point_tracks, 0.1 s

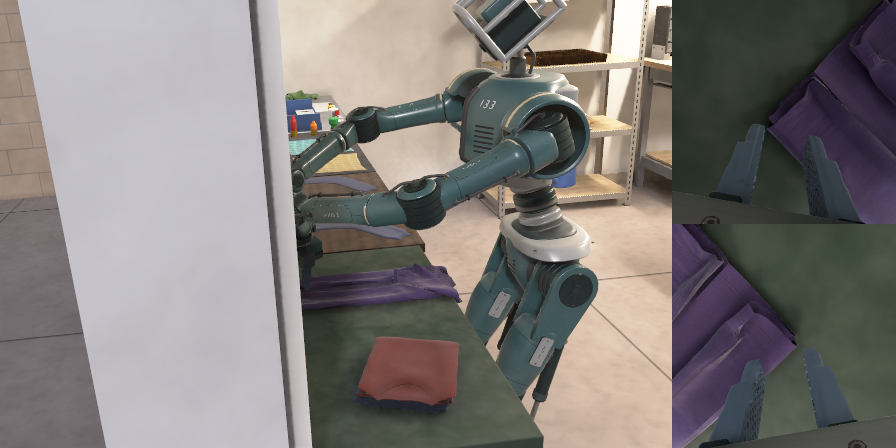R -106 95 1786, 6 99 16, -92 -1 40, 31. L -87 149 1638, 0 86 51, 78 -32 54, 31. Base. Camera 1555, -5 -94 -34
0: (290.7, 213.9, 1.767)
1: (302.8, 260.3, 1.776)
2: (285.0, 259.6, 1.797)
10: (296.5, 243.3, 1.576)
11: (306.6, 282.1, 1.652)
12: (289.3, 290.2, 1.624)
base: (0.000, 0.000, 0.000)

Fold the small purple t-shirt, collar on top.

0: (290.1, 218.2, 1.766)
1: (302.0, 264.6, 1.776)
2: (284.3, 263.8, 1.796)
10: (295.4, 247.1, 1.582)
11: (305.5, 285.7, 1.657)
12: (288.1, 293.8, 1.630)
